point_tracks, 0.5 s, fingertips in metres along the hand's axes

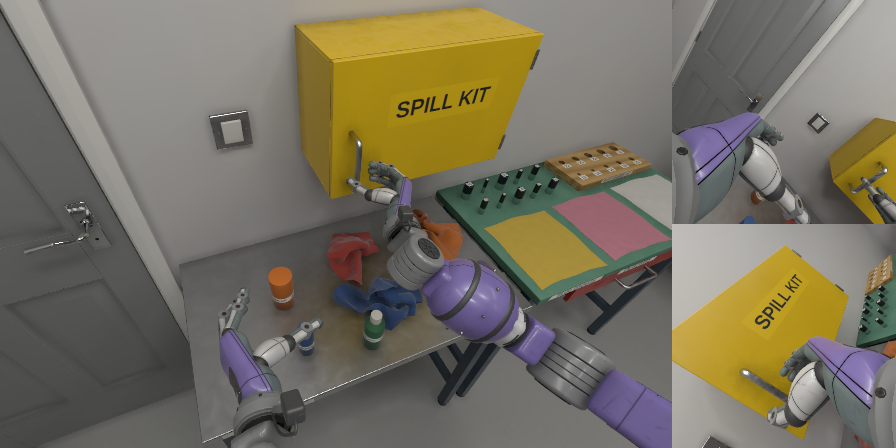R 56 -98 709, -73 -49 47, 68 -50 53, 50, tips 15 15 124, 21 79 125, 4 79 125, -12 80 122. L -84 125 515, 36 -43 82, 92 28 -26, 96, tips 15 12 123, 21 -106 124, 4 -106 125, -13 -107 122. Base. Camera 824, 2 -71 -70
0: (413.6, 202.0, 0.653)
1: (351.6, 181.7, 0.690)
2: (374.1, 166.6, 0.728)
3 thumb: (0.015, 0.015, 0.124)
4 index: (0.021, 0.079, 0.125)
5 middle: (0.004, 0.079, 0.125)
6 ring: (-0.012, 0.080, 0.122)
10: (225.5, 375.0, 0.416)
11: (313.1, 324.0, 0.500)
12: (242.3, 296.2, 0.530)
13 thumb: (0.015, 0.012, 0.123)
14 index: (0.021, -0.106, 0.124)
15 middle: (0.004, -0.106, 0.125)
16 ring: (-0.013, -0.107, 0.122)
base: (0.000, 0.000, 0.000)

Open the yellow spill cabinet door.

0: (404.1, 195.0, 0.661)
1: (343.4, 175.5, 0.700)
2: (366.1, 160.9, 0.737)
3 thumb: (0.015, 0.014, 0.124)
10: (225.8, 375.0, 0.416)
11: (313.3, 324.2, 0.501)
12: (242.5, 296.3, 0.530)
